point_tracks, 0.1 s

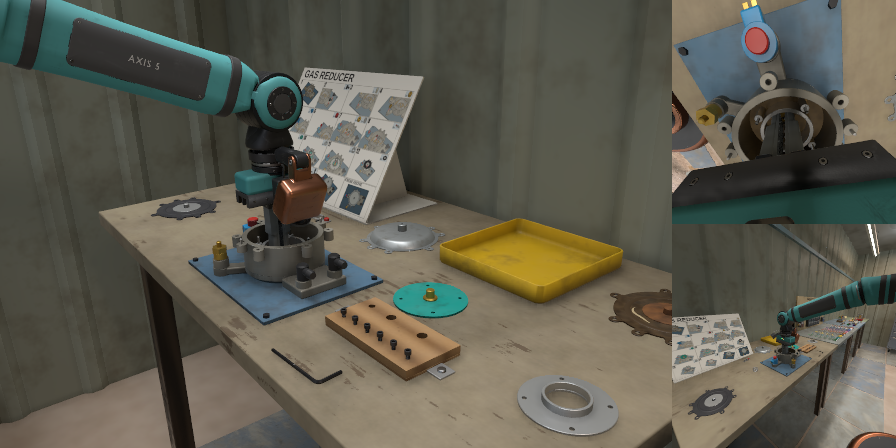R -91 29 931, 4 94 34, 83 -22 51, 5. Base. Camera 383, -5 -94 -34
0: (271.9, 168.0, 0.890)
1: (271.0, 242.7, 0.924)
2: (284.8, 239.0, 0.937)
base: (0.000, 0.000, 0.000)

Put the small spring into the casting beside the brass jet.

0: (271.5, 168.8, 0.891)
1: (269.9, 243.5, 0.925)
2: (285.4, 239.5, 0.938)
